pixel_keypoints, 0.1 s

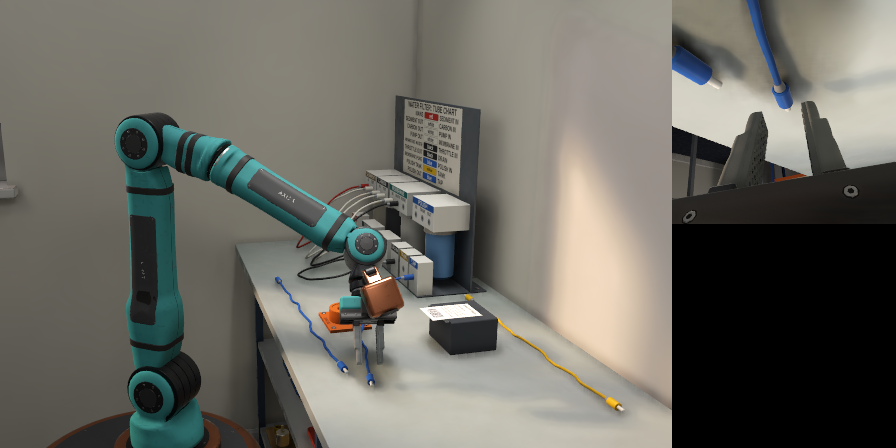R 66 263 1374, 3 92 -38, 100 -1 5, 29. Camera 623, 0 -97 -24

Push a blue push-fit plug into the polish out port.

R530627501520715498545715498
